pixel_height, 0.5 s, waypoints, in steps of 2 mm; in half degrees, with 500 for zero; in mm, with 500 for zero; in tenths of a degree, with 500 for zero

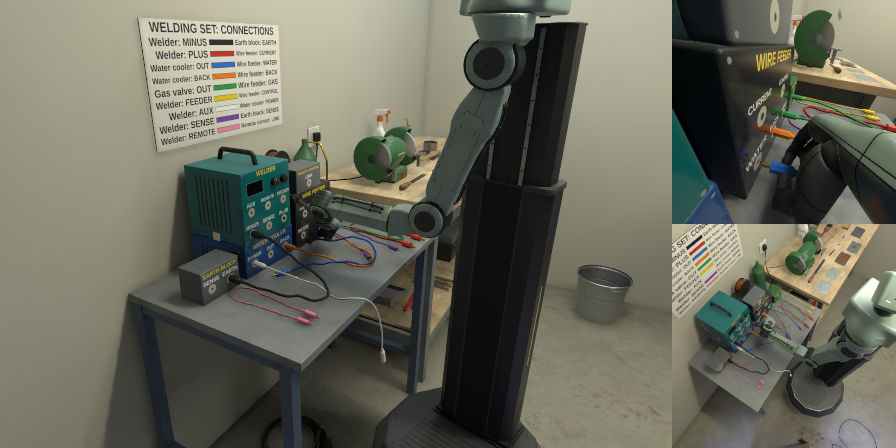R -79 650 1494, -40 88 24, 54 1 84, 4, tips 20 39 128, 24 69 131, 8 54 75, -14 52 67. Base. Camera 1480, 0 37 93, 100 0 0

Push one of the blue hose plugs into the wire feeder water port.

R312239416501504502496t503512495i502488494m500500500r500500500 B500500500
